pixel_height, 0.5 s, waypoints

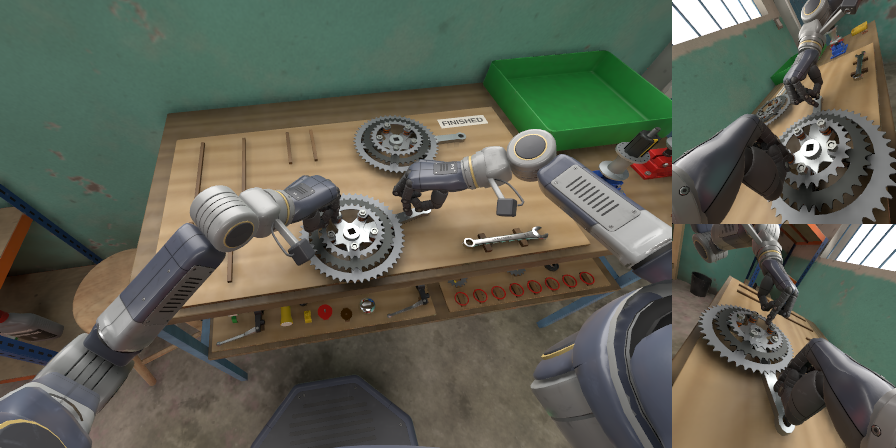R 139 507 380, -34 94 -1, -91 -33 24, 0, tips 21 44 81, 20 35 117, 6 44 74, -10 40 66, -23 39 60. L -6 486 342, 29 94 19, -62 33 -72, 0, tips 21 -44 80, 17 -47 124, 6 -44 74, -10 -40 67, -22 -39 60. Base. Camera 537, 0 83 56, 100 0 0

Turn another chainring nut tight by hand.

R402210020500501500500t500500500i497511506m500500500r500500500l500500500 L336208050500500501500t500500501i500499501m500500500r500500500l500501500 B500500500
